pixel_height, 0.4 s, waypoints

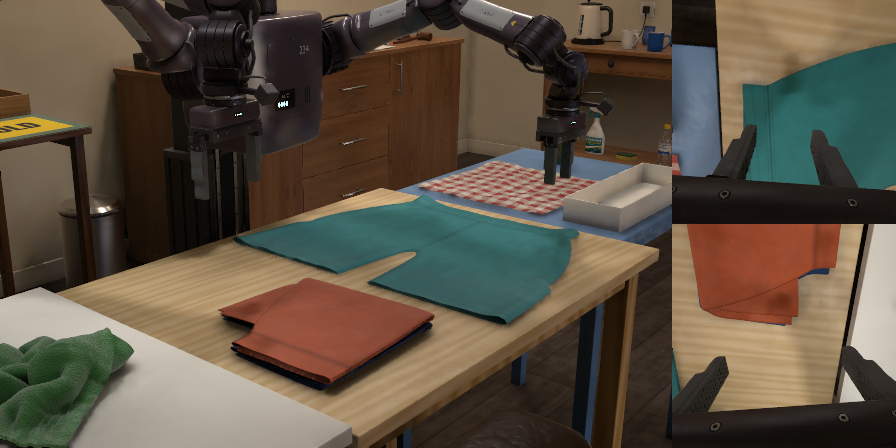R -166 353 1320, 0 100 0, -56 0 -83, 110. L 430 441 1689, 0 100 0, -67 0 -75, 52. Base. Camera 582, 0 30 95, 100 1 0

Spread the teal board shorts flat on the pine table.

R228181229500500500500 L563196093500500500500 B500500500
